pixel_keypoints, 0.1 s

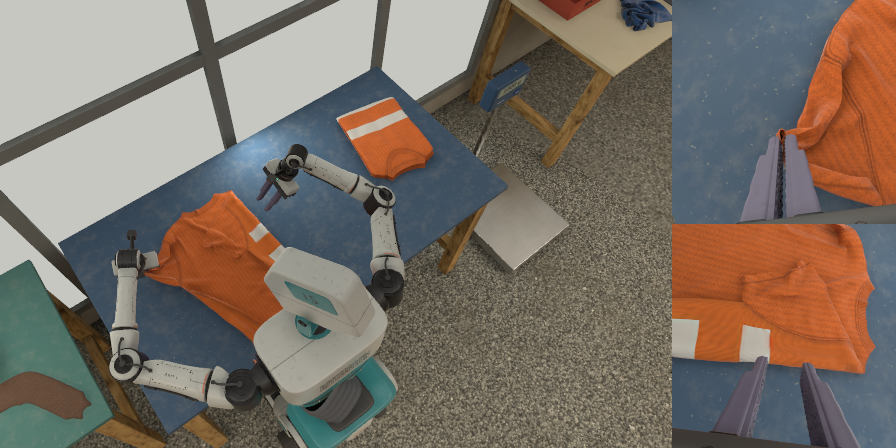R -249 -74 1801, -49 53 70, -59 -79 18, 36. L -643 148 1735, -19 18 97, 95 -22 23, 4. Base. Camera 1684, 3 -49 -87

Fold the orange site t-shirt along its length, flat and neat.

R442437500 L301562507312567507302572504
